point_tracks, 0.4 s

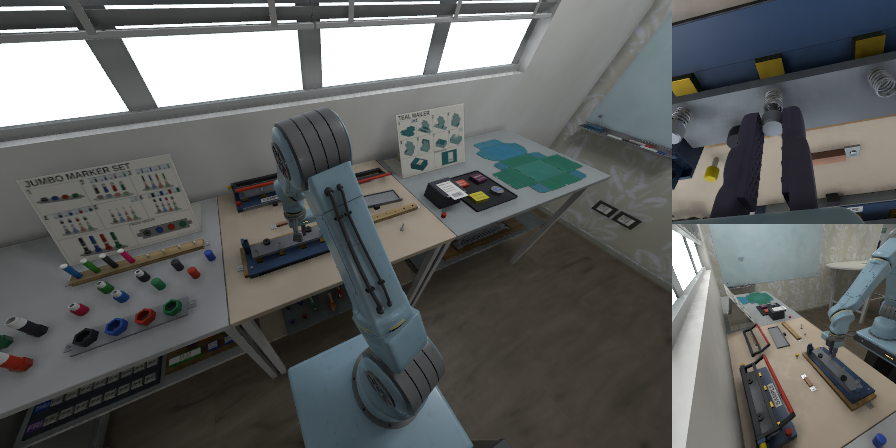R -132 34 781, -2 70 71, -92 27 -29, 14. Head -23 46. Camera 670, 0 -70 -72
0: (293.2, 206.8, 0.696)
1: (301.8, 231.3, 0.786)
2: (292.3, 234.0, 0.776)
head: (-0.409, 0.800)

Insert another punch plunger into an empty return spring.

0: (293.5, 209.1, 0.702)
1: (301.6, 233.2, 0.793)
2: (293.1, 235.7, 0.784)
head: (-0.408, 0.800)
